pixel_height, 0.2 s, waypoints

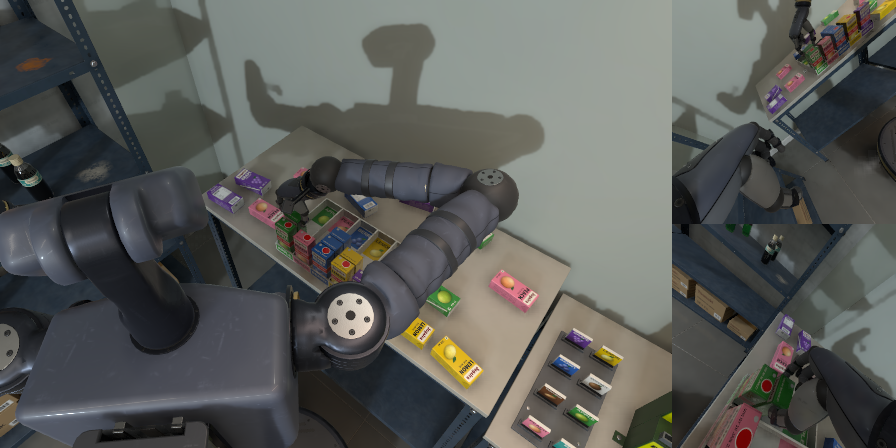R -111 766 666, 0 100 0, -77 0 64, 27, tips 15 17 124, 15 75 125, 6 44 64, -10 42 57, -22 41 52. L -571 697 528, 0 100 0, -69 0 -73, 37, tips 15 -11 124, 15 -83 125, 6 -43 74, -10 -40 66, -22 -39 59. Camera 877, -1 77 64, 100 1 0

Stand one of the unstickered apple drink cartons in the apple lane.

R293218104500500500485t500503500i500497499m500500500r500500500l501500500 L071245180500500500501t500500500i500500500m500499500r500499499l500500499
